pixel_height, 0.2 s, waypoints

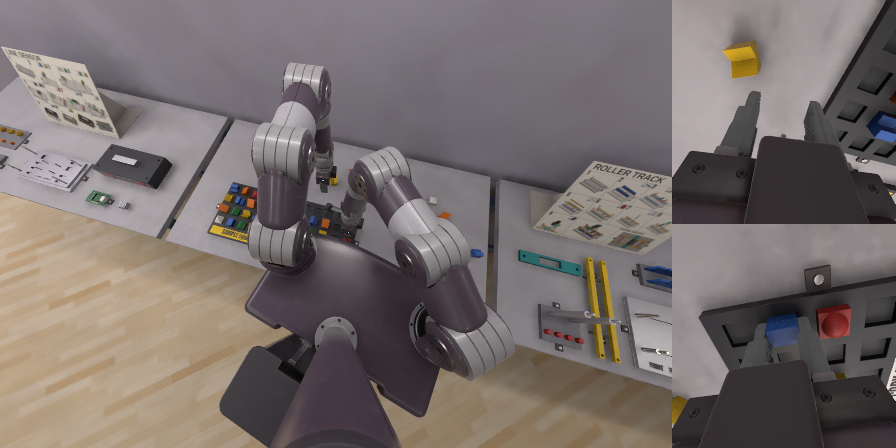R 54 851 304, 0 100 1, -27 1 -96, 29. L -44 811 491, 0 100 0, -14 0 -99, 48. Base. Camera 883, 0 93 36, 100 0 0

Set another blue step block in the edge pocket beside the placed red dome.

R348229031500500500515 L324183071 B500500500
